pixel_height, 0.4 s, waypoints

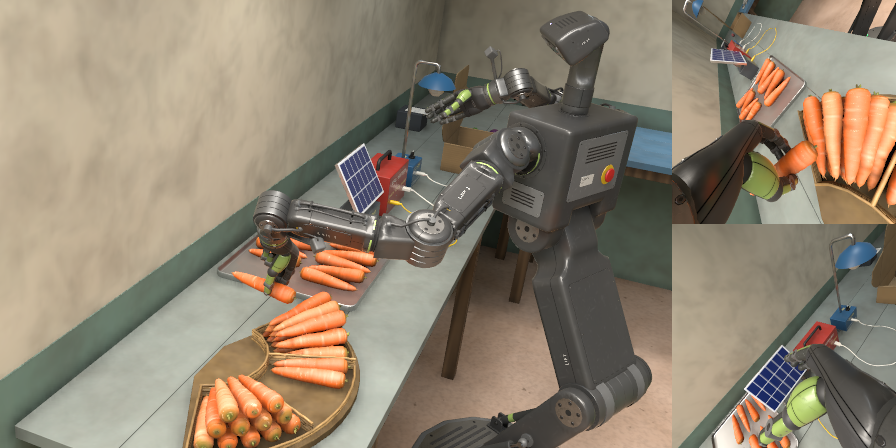R 323 526 1970, -82 49 -30, -21 24 95, 96, tips 15 -12 123, 21 106 124, 4 106 125, -13 107 122, -28 104 102. L -59 774 1393, -25 97 -3, -40 -13 -91, 26, tips 15 -26 124, 24 -68 126, 7 -66 125, -10 -42 56, -22 -42 51. Base. Camera 915, 4 41 91, 100 -9 0

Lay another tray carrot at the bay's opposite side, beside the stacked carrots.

R437112388500500500500 L289327133479510500485t501485496i499508498m500506498r500500500l501500500 B500500500
